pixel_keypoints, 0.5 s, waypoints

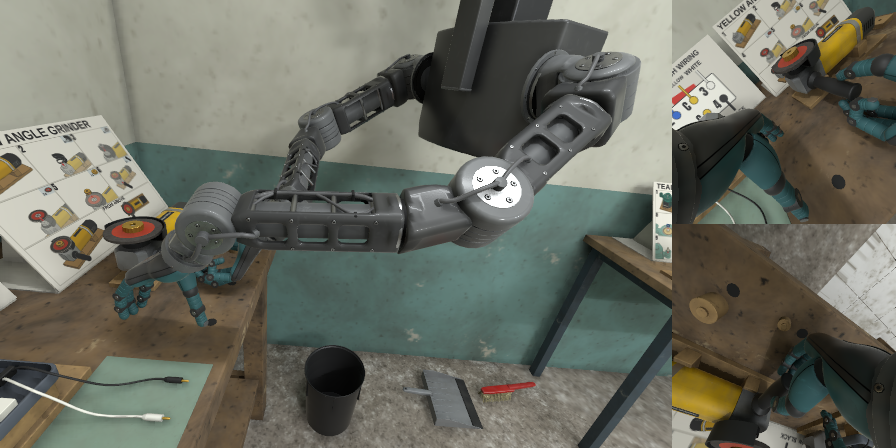R -280 72 642, -100 1 0, 1 96 29, 33, tips 15 23 124, 23 71 125, 6 71 125, -10 40 66. L -273 143 510, -9 90 42, 97 18 -17, 96, tips 15 12 123, 21 -106 124, 4 -106 125, -13 -107 122. Base. Camera 427, 10 -90 -43

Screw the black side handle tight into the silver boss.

R422548495359534481368564516t500500500i500500500m500500500r500500500 L323534498365641498303617498 B500500500
